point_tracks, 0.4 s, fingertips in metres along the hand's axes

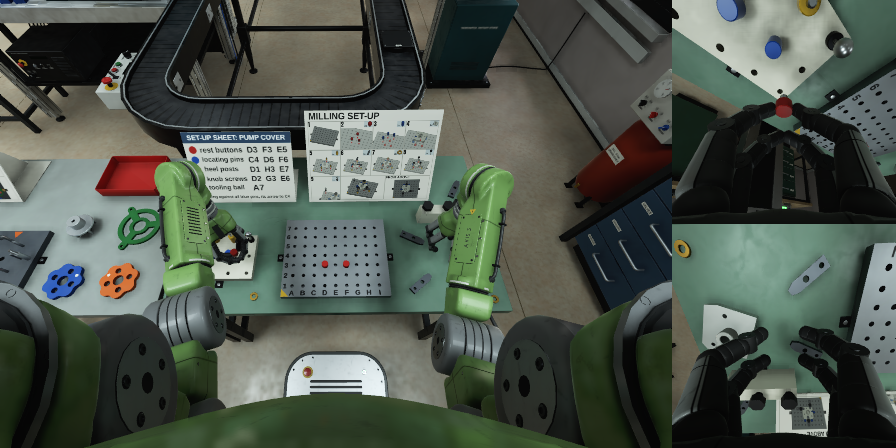R 299 51 768, 0 50 87, -100 0 0, 34, tips 18 -25 146, 18 25 147, -18 25 147, -18 -25 147. L -274 83 756, 22 70 68, 76 -56 33, 14, tips 18 14 146, 18 -15 146, -18 -5 146, -18 6 146. Base. Head 0 60. Camera 812, 0 -50 -87
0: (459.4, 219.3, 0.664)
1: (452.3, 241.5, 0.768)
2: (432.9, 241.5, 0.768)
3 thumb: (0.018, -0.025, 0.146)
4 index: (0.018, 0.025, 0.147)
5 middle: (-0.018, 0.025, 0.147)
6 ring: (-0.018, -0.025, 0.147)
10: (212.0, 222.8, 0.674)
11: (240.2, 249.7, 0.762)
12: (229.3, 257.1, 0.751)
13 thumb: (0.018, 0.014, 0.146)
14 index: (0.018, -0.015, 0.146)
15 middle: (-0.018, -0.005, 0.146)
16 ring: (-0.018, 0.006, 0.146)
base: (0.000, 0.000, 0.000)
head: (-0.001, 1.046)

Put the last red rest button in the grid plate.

0: (459.6, 219.4, 0.664)
1: (452.4, 241.6, 0.768)
2: (432.9, 241.6, 0.768)
10: (259.5, 215.9, 0.690)
11: (280.2, 244.4, 0.776)
12: (274.2, 248.6, 0.769)
13 thumb: (0.018, 0.002, 0.141)
14 index: (0.018, 0.003, 0.138)
15 middle: (-0.018, 0.013, 0.136)
16 ring: (-0.018, -0.013, 0.137)
head: (-0.001, 1.045)
